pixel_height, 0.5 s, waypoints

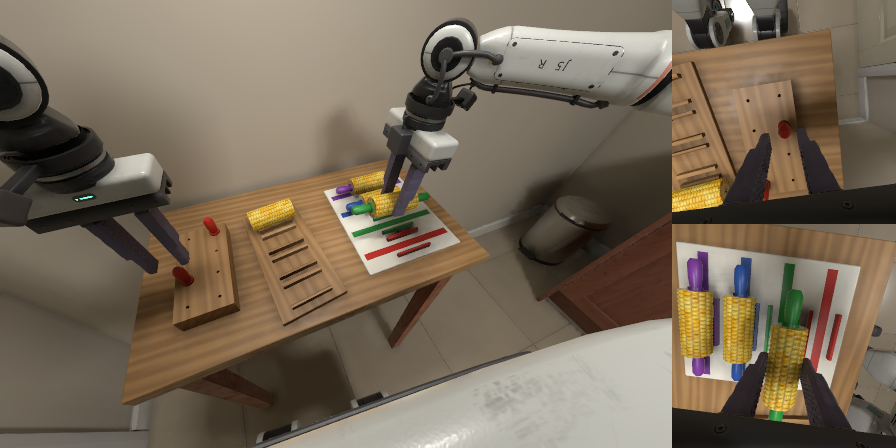R 119 332 355, -10 99 -2, 35 1 -94, 42. L -270 314 201, 0 100 0, -93 0 -37, 34. Base. Head -16 49. Camera 423, 0 75 66, 100 0 0

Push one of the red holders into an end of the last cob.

R398197086503498489497 L165258109 B500500500
